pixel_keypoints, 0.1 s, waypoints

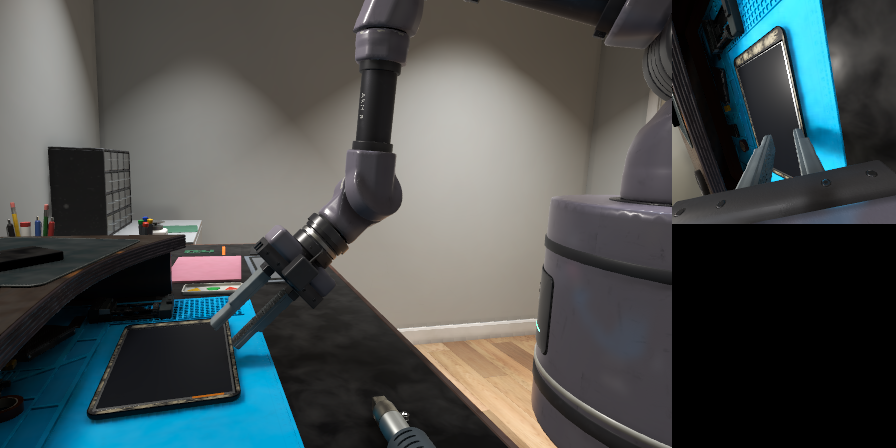R -141 140 570, -71 69 -13, 63 71 31, 28. Camera 1017, 3 -99 -14

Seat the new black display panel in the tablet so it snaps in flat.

R418555493338633494366667495
